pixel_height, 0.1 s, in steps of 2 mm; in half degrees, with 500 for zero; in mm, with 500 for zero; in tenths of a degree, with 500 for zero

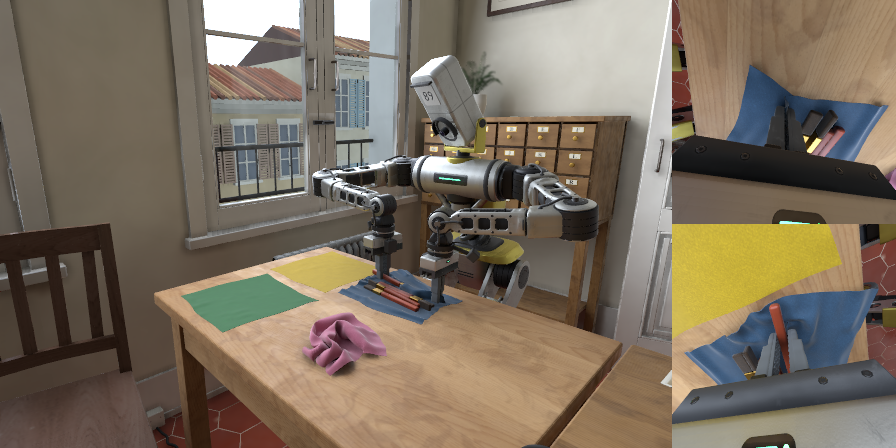R 136 447 1176, 1 100 -1, 85 -1 53, 13. L 261 455 1021, -1 100 2, -71 0 -70, 2. Base. Camera 1210, 0 24 97, 100 1 0

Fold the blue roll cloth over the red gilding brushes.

R382273381500500500487 L436297378500500500498 B500500500
